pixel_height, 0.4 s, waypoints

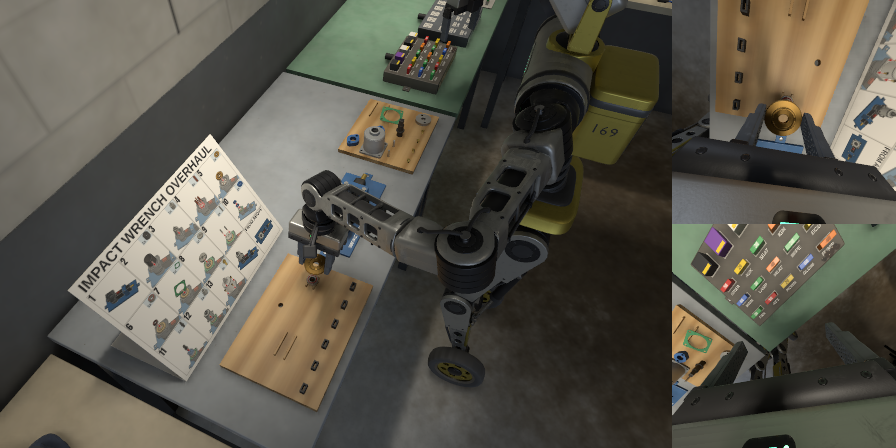R 375 722 1320, 0 100 0, 81 0 58, 110. L -45 813 531, -9 99 -10, -91 -4 41, 49. Base. Camera 911, 0 79 62, 100 0 0

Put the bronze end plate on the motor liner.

R457030189 L332208126492500499493 B500500500
